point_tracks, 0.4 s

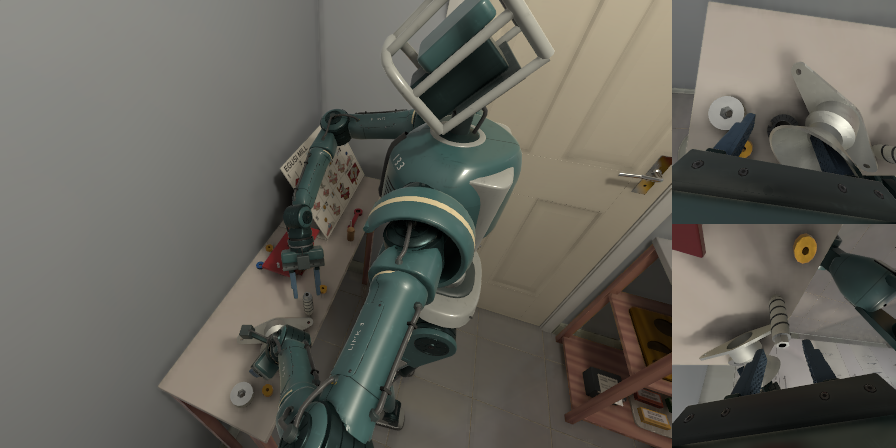R -80 186 857, 10 98 16, 99 -12 12, 50. L -176 333 782, -42 45 78, 51 -59 62, 78. Base. Camera 839, 0 -72 -69
0: (300.9, 248.5, 0.837)
1: (293.1, 292.6, 0.852)
2: (318.6, 288.9, 0.861)
10: (278.5, 349.0, 0.688)
11: (277.2, 339.5, 0.812)
12: (251.8, 372.8, 0.751)
base: (0.000, 0.000, 0.000)

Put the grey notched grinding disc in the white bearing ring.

0: (301.7, 257.0, 0.863)
1: (294.2, 299.7, 0.878)
2: (318.9, 296.0, 0.887)
10: (278.4, 348.8, 0.689)
11: (276.9, 339.8, 0.813)
12: (251.6, 373.1, 0.752)
